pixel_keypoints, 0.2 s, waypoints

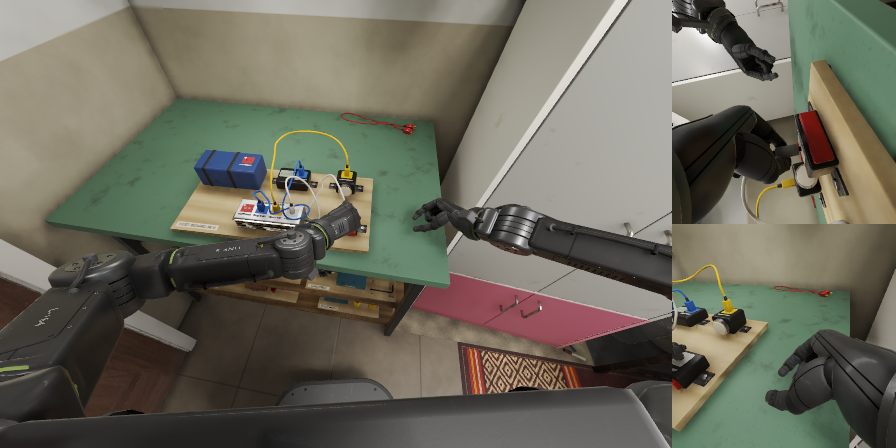R 193 -4 598, -68 38 63, 11 -79 60, 11, tips 13 22 105, 13 56 105, 6 36 62, -8 34 56, -18 33 50. L 20 -25 607, -2 -39 92, -98 20 6, 0, tips 8 -38 101, 13 -49 104, 5 -38 53, -9 -36 47, -18 -35 43. Base. Head -3 53. Camera 533, 0 -60 -80

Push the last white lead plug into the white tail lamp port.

R630463500580506496579486503t500500500i500500500m500500500l500500500 L513510494502485499513483501t504514503i500495501m500501507r501502506l501501504 B500500500 E501500
